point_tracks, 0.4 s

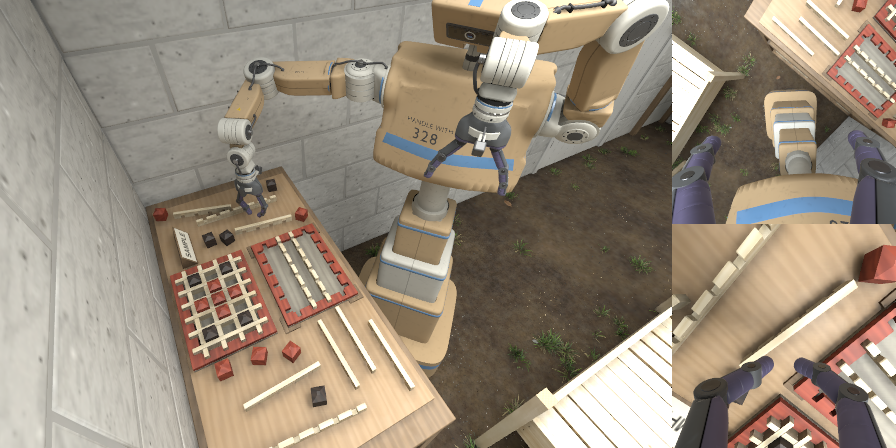R -276 -39 1157, -1 70 71, 94 24 -22, 20, tips 0 -19 146, 0 18 147. L 265 -89 704, -1 68 73, -93 -27 24, 126, tips 0 75 146, 0 -74 147. Base. Camera 1718, 1 -69 -73
0: (247.2, 183.6, 1.072)
1: (248.0, 210.0, 1.162)
2: (258.6, 212.8, 1.153)
3: (0.000, -0.019, 0.146)
4: (0.000, 0.018, 0.147)
10: (483.0, 127.7, 0.616)
11: (428.6, 171.1, 0.722)
12: (501.3, 188.3, 0.686)
13: (0.000, 0.075, 0.146)
14: (0.000, -0.074, 0.147)
base: (0.000, 0.000, 0.000)

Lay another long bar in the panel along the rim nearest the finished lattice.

0: (237.9, 176.5, 1.096)
1: (240.5, 201.7, 1.190)
2: (248.7, 206.5, 1.174)
10: (483.1, 127.8, 0.616)
11: (428.6, 171.2, 0.722)
12: (501.3, 188.4, 0.686)
